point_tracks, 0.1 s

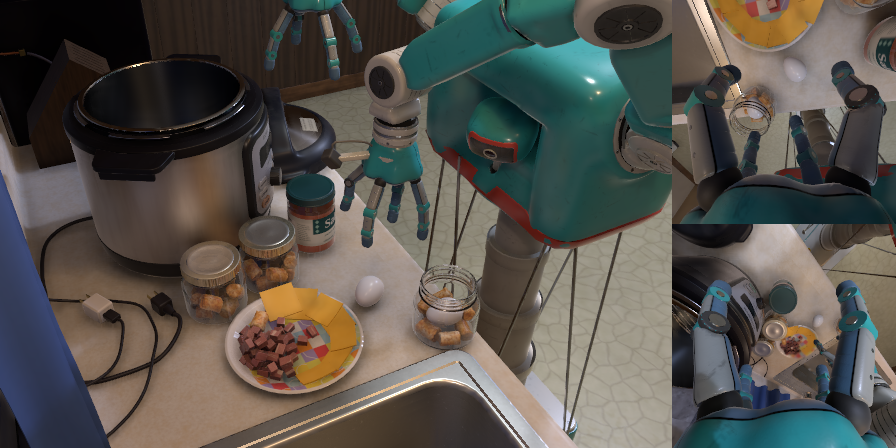R -33 -258 989, 1 79 61, 43 55 -72, 126, tips 0 -73 123, 72 0 123, 0 72 123, -72 0 123. L 74 -9 937, -3 83 55, -88 -29 39, 109, tips 0 68 123, 63 0 123, 0 -55 129, -19 0 131. Camera 739, -1 -79 -61
0: (310.5, -27.8, 0.916)
1: (294.8, 36.8, 1.041)
2: (333.5, 71.4, 0.936)
3: (0.000, -0.073, 0.123)
4: (0.072, 0.000, 0.123)
5: (0.000, 0.072, 0.123)
6: (-0.072, 0.000, 0.123)
10: (393.1, 141.8, 0.871)
11: (346.9, 204.2, 0.962)
12: (427.7, 229.9, 0.912)
13: (0.000, 0.068, 0.123)
14: (0.063, 0.000, 0.123)
15: (0.000, -0.055, 0.129)
16: (-0.019, 0.000, 0.131)

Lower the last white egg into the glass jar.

0: (310.7, -27.8, 0.915)
1: (294.9, 36.9, 1.041)
2: (333.7, 71.4, 0.936)
10: (367.5, 155.9, 0.910)
11: (318.7, 222.2, 0.981)
12: (404.0, 235.7, 0.962)
13: (0.000, 0.067, 0.123)
15: (0.000, -0.056, 0.129)
